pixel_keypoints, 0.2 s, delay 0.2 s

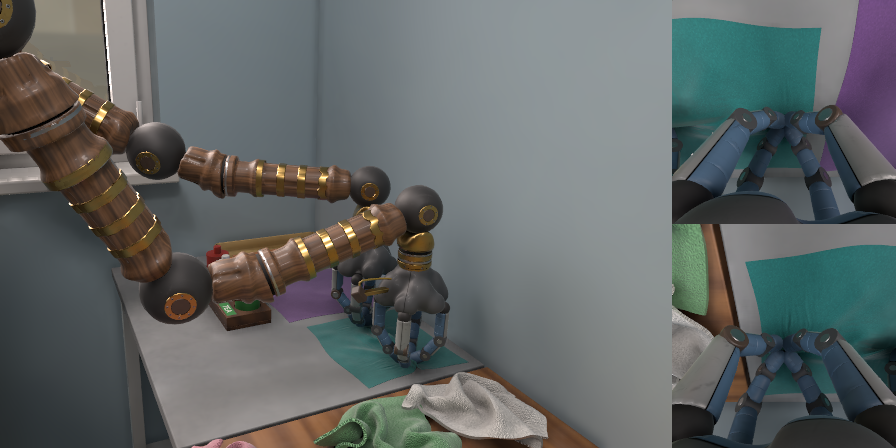R 130 244 1065, -3 95 29, 31 -27 91, 8, tips 0 -15 174, 12 -2 174, -1 12 174, -11 1 173. L 55 197 1211, -4 95 30, -95 -13 29, 3, tips 0 13 176, 10 1 176, 0 -10 176, -10 1 176. Base. Camera 1341, 3 -95 -30

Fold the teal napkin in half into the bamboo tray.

R575599498569692501571684495t500501499i496502497m502496497r503500498 L528552497522631496529633498t500500503i500499503m500500503r500499503 B500500500
